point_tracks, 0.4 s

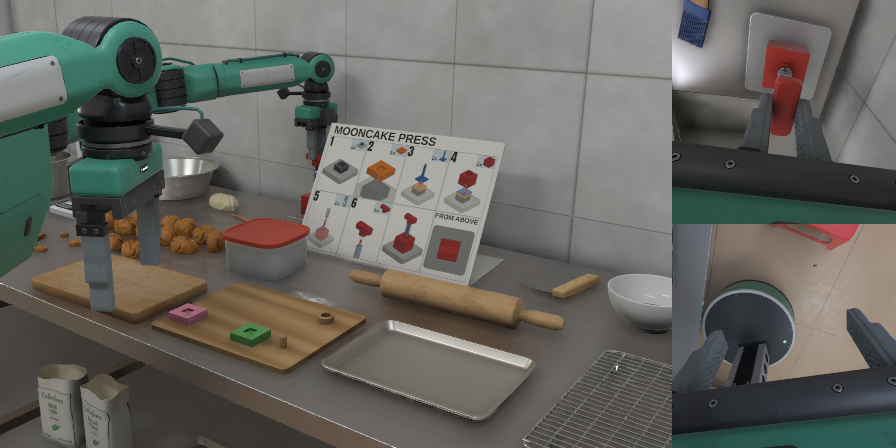R -204 49 755, 0 95 30, -13 30 -95, 110. L -48 -171 1883, -1 95 30, 60 -24 76, 21. Base. Camera 575, 0 -95 -30
0: (117.1, 152.7, 0.719)
1: (150.9, 250.8, 0.816)
2: (99.3, 298.7, 0.693)
10: (315.3, 103.8, 1.847)
11: (320.6, 151.5, 1.898)
12: (310.2, 154.3, 1.867)
base: (0.000, 0.000, 0.000)

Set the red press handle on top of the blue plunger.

0: (117.0, 152.7, 0.719)
1: (150.9, 250.8, 0.816)
2: (99.3, 298.8, 0.693)
10: (315.4, 107.8, 1.850)
11: (318.0, 156.1, 1.893)
12: (312.9, 157.5, 1.878)
